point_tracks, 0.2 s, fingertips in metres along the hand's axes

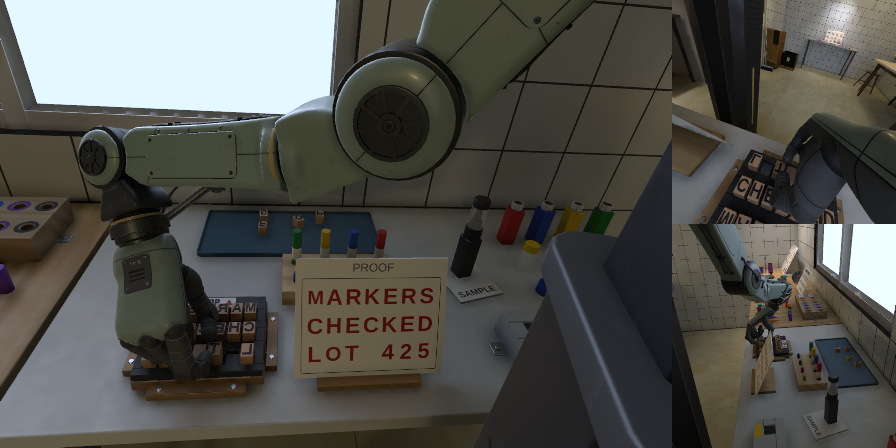R -163 164 520, 29 75 60, 6 61 -79, 7, tips 23 38 129, 24 73 131, 8 54 76, -13 51 68. Base. Camera 470, 8 -84 -54
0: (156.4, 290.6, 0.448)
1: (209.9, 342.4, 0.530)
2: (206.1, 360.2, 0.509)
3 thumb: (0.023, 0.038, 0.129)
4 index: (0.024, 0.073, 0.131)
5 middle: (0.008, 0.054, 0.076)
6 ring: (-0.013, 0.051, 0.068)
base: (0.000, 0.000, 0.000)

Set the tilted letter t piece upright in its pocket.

0: (157.0, 292.4, 0.449)
1: (209.7, 345.9, 0.529)
2: (206.8, 359.3, 0.513)
3 thumb: (0.023, 0.046, 0.126)
4 index: (0.025, 0.065, 0.128)
